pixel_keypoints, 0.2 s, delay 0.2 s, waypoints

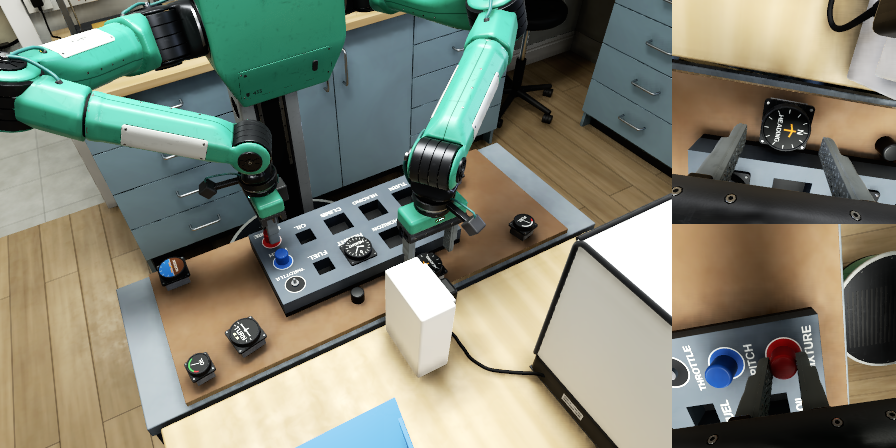R -128 15 1027, 8 69 72, -44 -62 65, 24. L 170 51 957, 8 69 72, -90 35 -25, 72. Base. Camera 810, -7 -70 -71

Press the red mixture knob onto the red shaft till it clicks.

R425448509438520516434511500 L594482513 B500500500
